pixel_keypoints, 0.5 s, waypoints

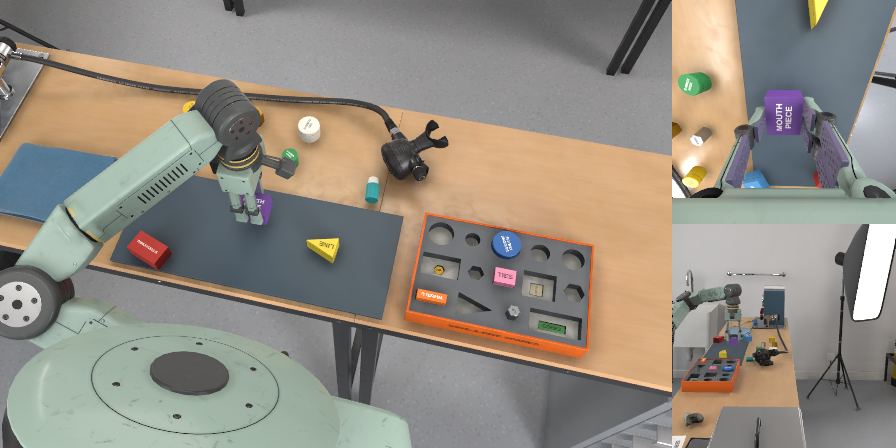R -143 -38 1070, 2 46 89, -19 87 -45, 43. Camera 1000, -2 -46 -89

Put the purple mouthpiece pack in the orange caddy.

R514435444517471448511513451
